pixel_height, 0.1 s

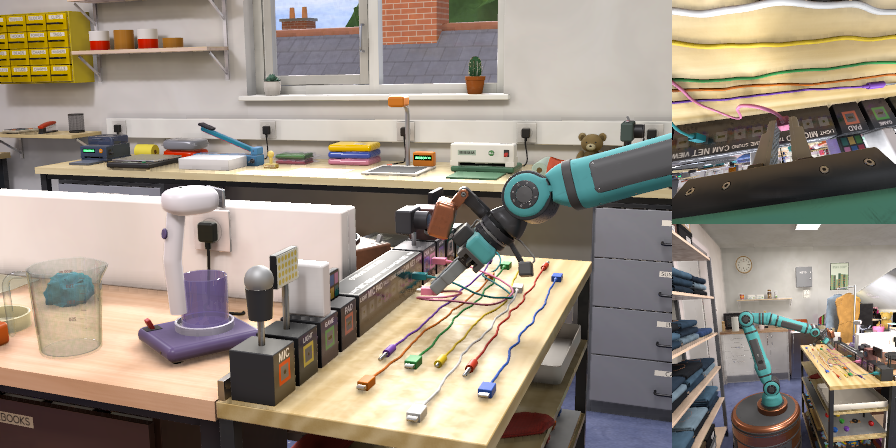R 173 400 1457, -69 71 15, -21 0 -98, 16. Base. Camera 471, 0 19 98, 100 3 0

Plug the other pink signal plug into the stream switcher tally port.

R424287060500520501492 B500500500
